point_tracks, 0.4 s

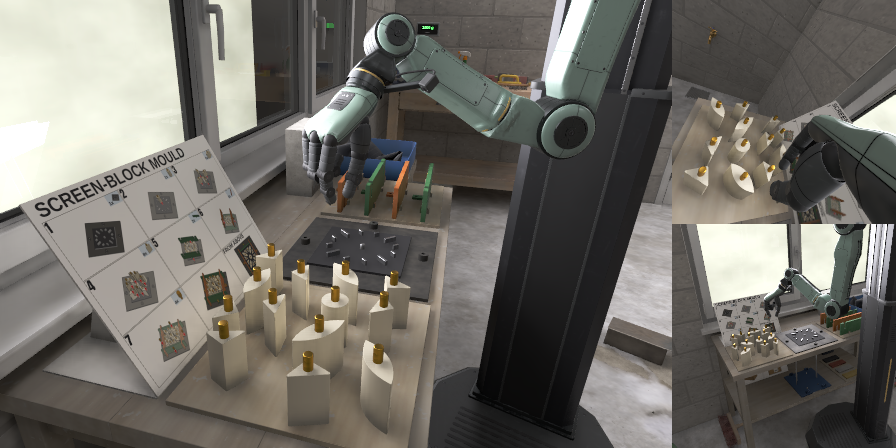R 6 -54 742, -2 92 39, -73 25 -64, 10, tips 19 36 149, 21 76 150, 8 52 90, -13 48 80. Base. Camera 466, 2 -92 -40
0: (340.6, 116.3, 0.695)
1: (344.9, 188.2, 0.751)
2: (331.9, 191.9, 0.732)
3: (0.019, 0.036, 0.149)
4: (0.021, 0.076, 0.150)
5: (0.008, 0.052, 0.090)
6: (-0.013, 0.048, 0.080)
base: (0.000, 0.000, 0.000)

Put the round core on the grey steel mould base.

0: (338.7, 162.4, 0.633)
1: (340.3, 237.0, 0.690)
2: (330.5, 243.6, 0.666)
3: (0.019, 0.035, 0.149)
5: (0.008, 0.052, 0.089)
